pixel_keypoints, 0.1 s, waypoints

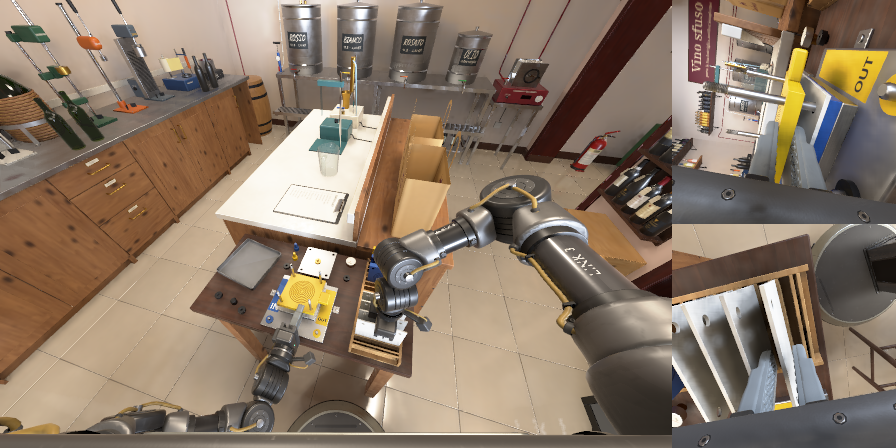R 128 291 634, 0 69 72, -26 69 -67, 19. L -116 283 734, 26 -63 73, -2 75 66, 14. Base. Head 0 46. Camera 1617, 0 -70 -72

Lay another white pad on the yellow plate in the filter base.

R551625500545647490544657510 L448683501464631504464622495 B501500500 E496500
